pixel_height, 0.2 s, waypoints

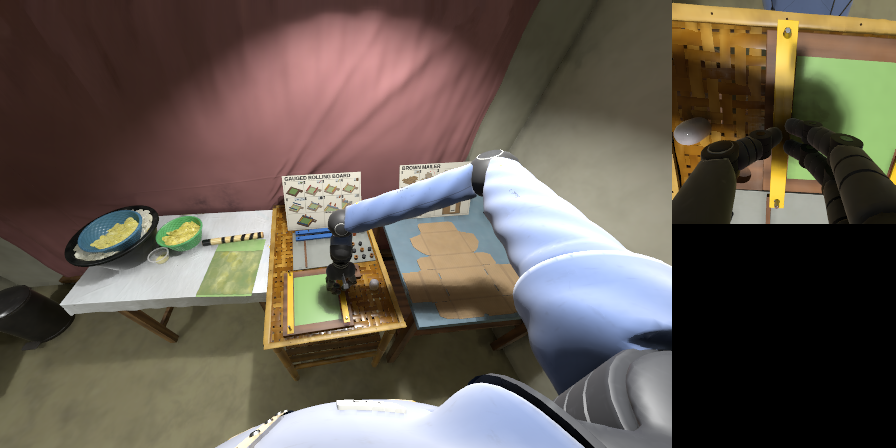R 17 859 463, 0 100 0, -99 0 -15, 2, tips 0 -14 177, 15 11 178, -15 10 178. Base. Camera 935, 0 72 70, 100 0 0

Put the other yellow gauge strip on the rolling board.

R340288062500500500498t500505498i500497499m500496498 B500500500
